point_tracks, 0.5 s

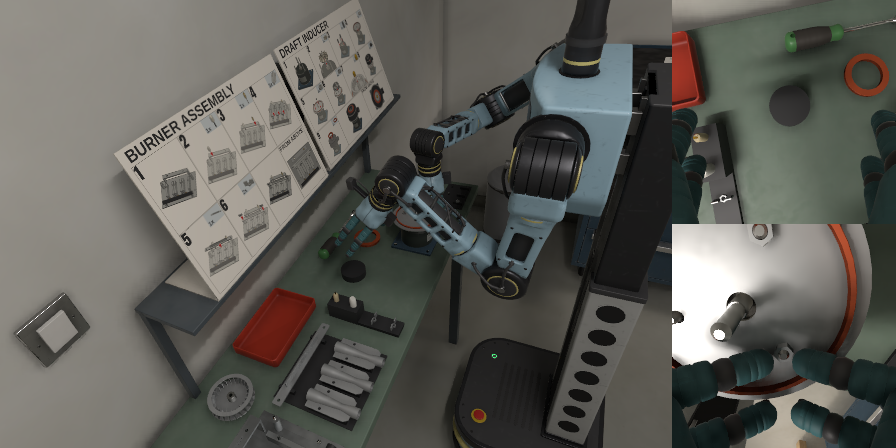R 276 -36 1268, 21 77 60, 10 -63 77, 10, tips 19 -13 108, 19 13 108, -19 12 108, -19 -12 108. L 62 18 1082, -26 51 82, 65 -54 54, 112, tips 19 66 131, 19 -66 131, -19 -66 131, -19 66 132. Base. Camera 876, -13 -78 -62
0: (429.3, 174.7, 1.196)
1: (433.0, 213.4, 1.257)
2: (432.3, 207.0, 1.279)
3: (0.019, -0.013, 0.108)
4: (0.019, 0.013, 0.108)
5: (-0.019, 0.012, 0.108)
6: (-0.019, -0.012, 0.108)
10: (377.6, 203.6, 0.984)
11: (377.0, 216.0, 1.118)
12: (343.4, 246.1, 1.047)
13: (0.019, 0.066, 0.131)
14: (0.019, -0.066, 0.131)
15: (-0.019, -0.066, 0.131)
16: (-0.019, 0.066, 0.132)
base: (0.000, 0.000, 0.000)

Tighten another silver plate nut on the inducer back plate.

0: (427.4, 173.2, 1.202)
1: (432.8, 208.4, 1.274)
2: (426.4, 205.5, 1.288)
3: (0.019, -0.012, 0.109)
4: (0.019, 0.011, 0.109)
5: (-0.019, 0.012, 0.109)
6: (-0.019, -0.012, 0.109)
10: (377.6, 203.6, 0.984)
11: (377.0, 216.1, 1.118)
12: (343.4, 246.1, 1.047)
16: (-0.019, 0.066, 0.131)
